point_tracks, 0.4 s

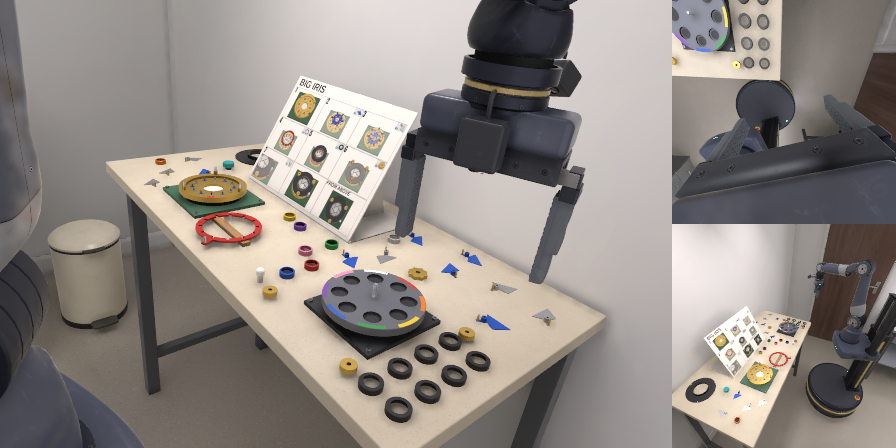R 115 16 420, -9 90 43, 84 30 -45, 110. Base. Camera 468, 9 -90 -43
0: (501.2, 102.6, 0.368)
1: (400.1, 219.2, 0.449)
2: (545.3, 267.2, 0.391)
base: (0.000, 0.000, 0.000)

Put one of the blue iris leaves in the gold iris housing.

0: (501.3, 102.7, 0.369)
1: (400.3, 219.1, 0.449)
2: (545.3, 267.0, 0.391)
base: (0.101, 0.064, -0.145)
